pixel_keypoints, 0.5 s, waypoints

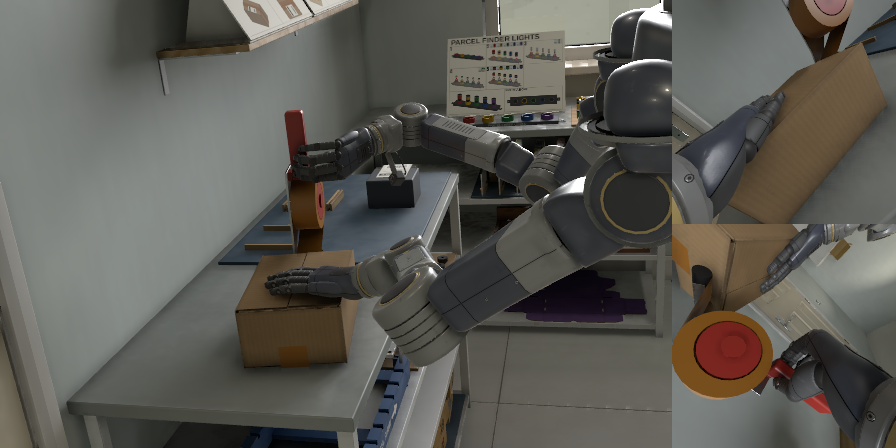R -66 -107 1534, -98 8 17, -10 51 -85, 16, tips 15 31 124, 20 62 125, 6 61 125, -12 59 120, -28 58 108. L -27 162 1414, -29 79 54, 81 50 -30, 30, tips 56 -104 74, 26 -144 96, 4 -154 101, -18 -145 97, -40 -123 85. Base. Camera 668, -11 -94 -33

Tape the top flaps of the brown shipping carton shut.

R525413488465414491461418498t495537482i500477490m500490496r500495499l501500500 L505566502495656501475636500t502502502i500503503m500503504r500503504l500500500 B499499500
